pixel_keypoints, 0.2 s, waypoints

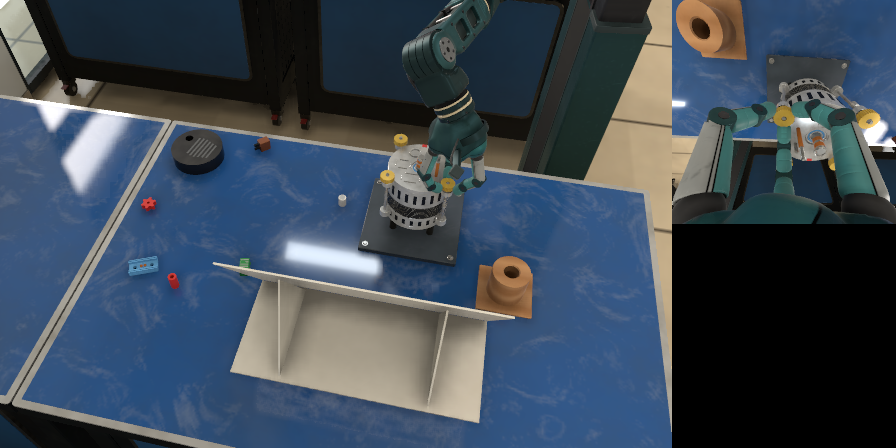R 197 -72 1088, 1 63 78, -78 -49 40, 22, tips 0 -20 151, 17 10 151, -16 9 151. Base. Camera 981, -1 -63 -78

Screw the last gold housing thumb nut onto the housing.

R620361499617441502604432496t500506498i491495496m509494496 B500500500
